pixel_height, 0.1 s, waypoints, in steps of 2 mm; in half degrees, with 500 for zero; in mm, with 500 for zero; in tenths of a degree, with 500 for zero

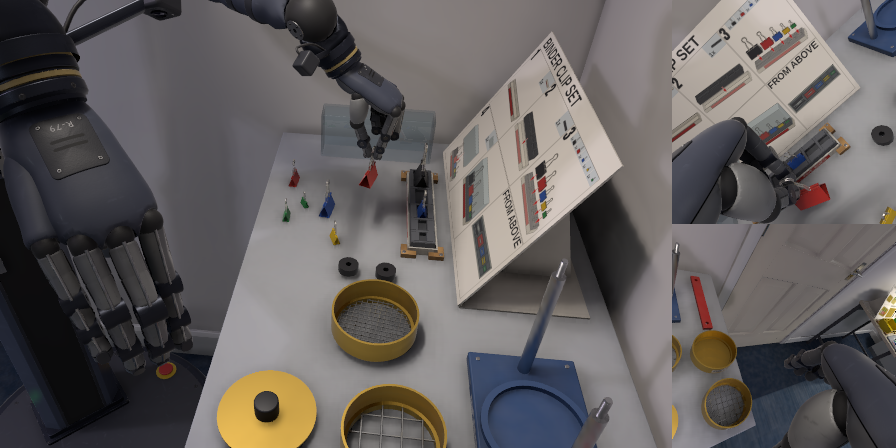R -136 309 296, 0 100 0, 61 0 -79, 96, tips 15 -12 123, 21 106 124, 4 106 125, -13 107 122, -28 104 102. L 74 489 775, 1 100 -2, -98 1 22, 0, tips 15 -38 124, 17 -53 126, 6 -44 68, -10 -41 61, -22 -40 55. Base. Camera 1436, 2 64 77, 100 -3 0

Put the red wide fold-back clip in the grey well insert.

R136287564 L407135480501487499500t501493498i501507498m500500501r500500500l500501501 B500500501
